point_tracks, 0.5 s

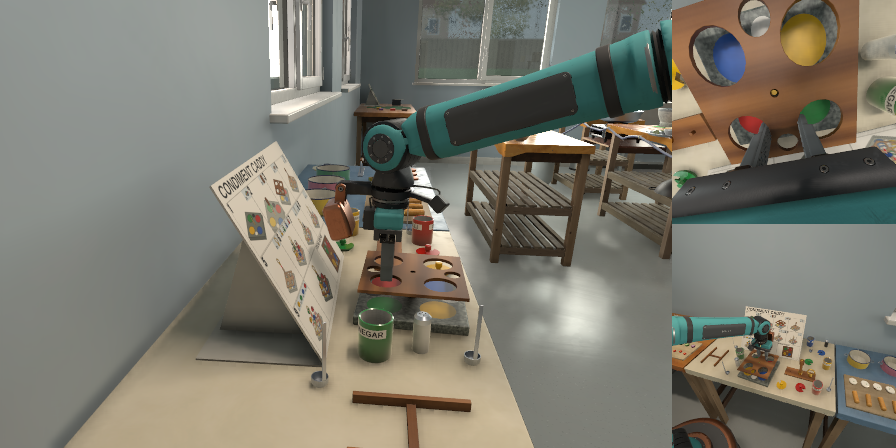R 92 82 848, -1 95 31, -16 30 -94, 36. Camera 408, 1 -95 -31
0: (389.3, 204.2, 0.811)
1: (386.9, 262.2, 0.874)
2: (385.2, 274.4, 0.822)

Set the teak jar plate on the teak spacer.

0: (389.1, 212.0, 0.815)
1: (386.6, 270.2, 0.874)
2: (385.2, 280.5, 0.831)
